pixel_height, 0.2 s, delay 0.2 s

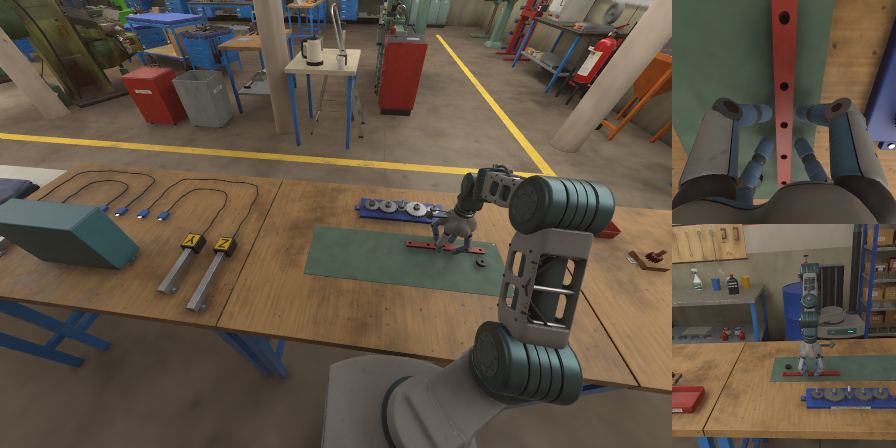R 393 671 517, 0 100 0, 79 0 61, 50, tips 0 -35 157, 35 0 157, 0 35 158, -35 0 157. Base. Camera 696, 0 74 68, 100 0 0

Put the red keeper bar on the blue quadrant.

R445244020500500500494t500504500i496500500m500495500r505500500
